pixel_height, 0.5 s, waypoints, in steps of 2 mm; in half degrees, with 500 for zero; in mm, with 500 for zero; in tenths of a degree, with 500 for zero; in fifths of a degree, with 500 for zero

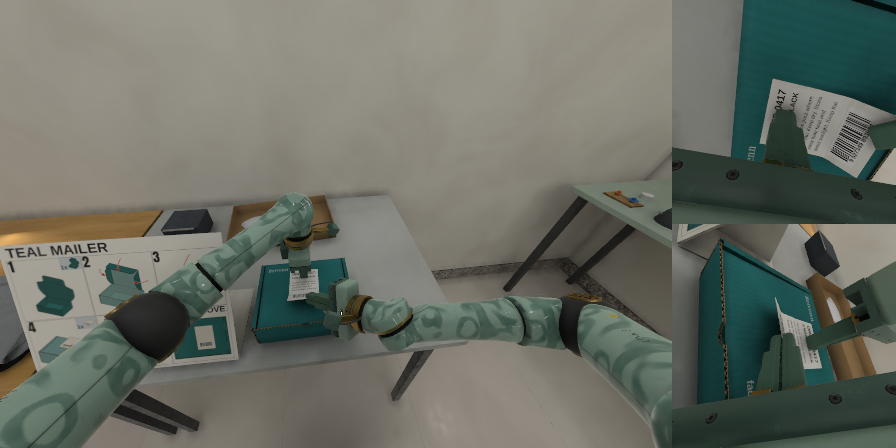R -56 474 292, -77 41 49, -7 -81 58, 0. L -87 489 377, 0 100 0, 12 0 -99, 0. Base. Head -12 40. Camera 1337, 0 64 77, 100 0 0

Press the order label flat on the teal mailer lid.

R311297431499499500509 L303273422500500500500 B500500500
